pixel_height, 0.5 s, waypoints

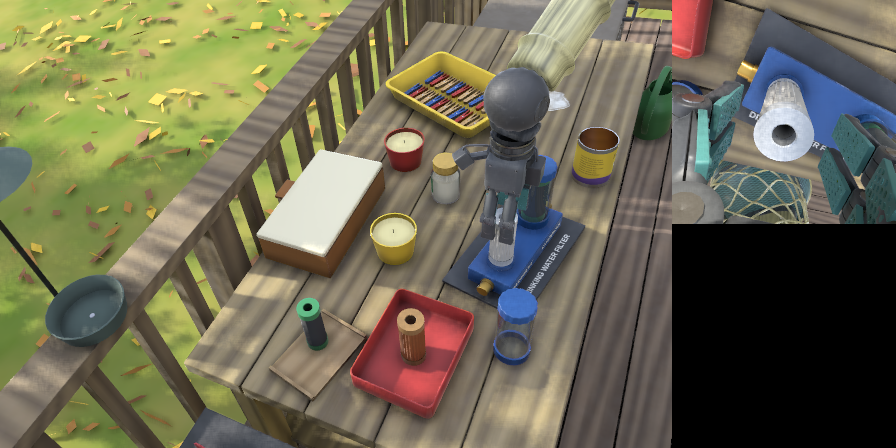R 181 727 687, 0 100 0, 47 0 88, 73. Base. Camera 889, -10 71 69, 99 14 0

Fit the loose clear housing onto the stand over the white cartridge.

R513235204501501500513 B500500500
